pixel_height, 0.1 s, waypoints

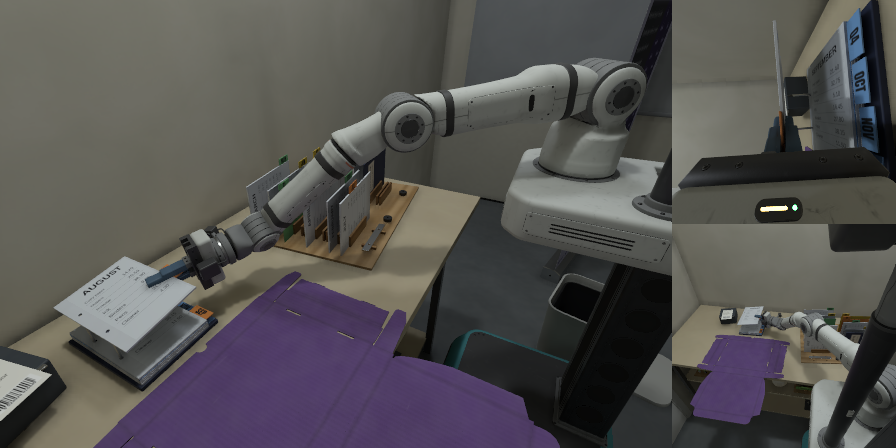R -355 428 520, -80 12 -59, 6 99 12, 3. Base. Camera 535, -1 51 86, 100 3 0

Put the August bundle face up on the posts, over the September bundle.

R155285100500500500497 B501500500
